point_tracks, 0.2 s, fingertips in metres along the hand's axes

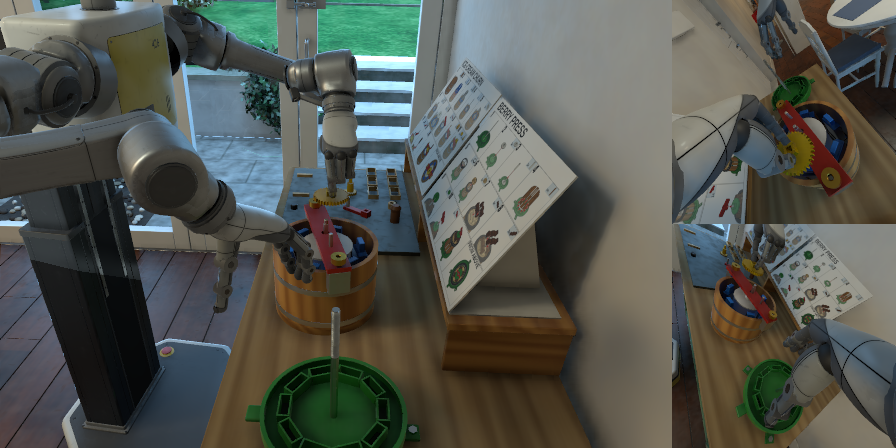R -107 82 671, -2 87 50, 78 -30 55, 104, tips 9 -10 133, 25 112 135, 6 113 135, -11 113 131. L -6 -72 974, -2 87 50, -11 -50 86, 7, tips 16 -32 134, 18 -63 135, 7 -49 67, -11 -46 60. Base. Camera 1463, 2 -87 -50
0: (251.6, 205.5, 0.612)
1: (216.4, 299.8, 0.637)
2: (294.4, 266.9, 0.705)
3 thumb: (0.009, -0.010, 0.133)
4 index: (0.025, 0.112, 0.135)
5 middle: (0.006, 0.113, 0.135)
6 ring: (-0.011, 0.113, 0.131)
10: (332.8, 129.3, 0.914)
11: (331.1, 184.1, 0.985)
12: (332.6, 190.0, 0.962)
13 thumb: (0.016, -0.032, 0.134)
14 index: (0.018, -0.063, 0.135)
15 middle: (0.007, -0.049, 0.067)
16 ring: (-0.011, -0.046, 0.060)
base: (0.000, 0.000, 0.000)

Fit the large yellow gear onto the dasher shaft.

0: (251.4, 205.6, 0.612)
1: (216.3, 299.9, 0.637)
2: (294.3, 266.9, 0.705)
5 middle: (0.007, 0.113, 0.135)
10: (328.1, 133.2, 0.870)
11: (327.1, 191.3, 0.938)
12: (328.7, 195.9, 0.921)
13 thumb: (0.018, -0.048, 0.129)
14 index: (0.020, -0.046, 0.129)
16 ring: (-0.011, -0.045, 0.061)
